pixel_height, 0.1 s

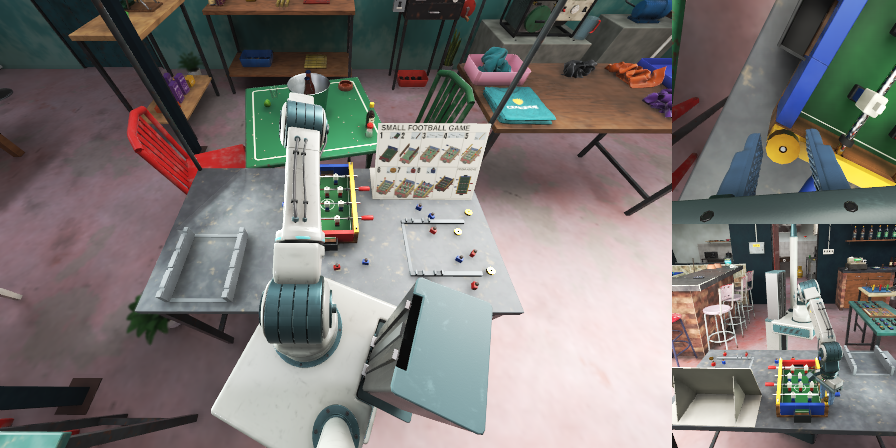R -141 714 793, 0 100 1, 57 1 -82, 37. Base. Head -67 56. Camera 812, 0 83 56, 100 0 0

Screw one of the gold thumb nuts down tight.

R302162098501439500500 B500500500 E500500
